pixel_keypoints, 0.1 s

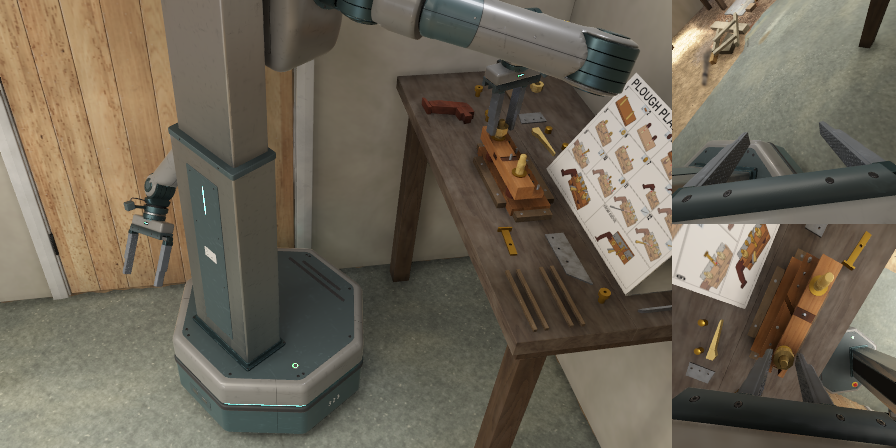R 393 -233 1654, -3 74 67, -89 29 -36, 43. L -548 147 1968, -21 98 7, -80 -21 57, 128. Base. Camera 1845, 3 -74 -67

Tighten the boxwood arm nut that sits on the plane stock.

R673288500669346504656362496 L315514500291566500324586500 B500500500
